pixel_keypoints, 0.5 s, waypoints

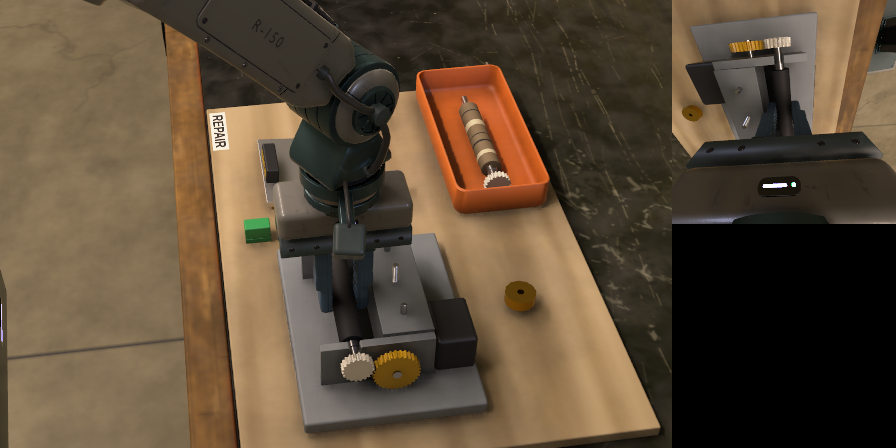R 6 63 993, 1 74 67, -99 11 -10, 21. Base. Camera 784, 0 -74 -67

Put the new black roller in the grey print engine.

R504423490536573491474583490
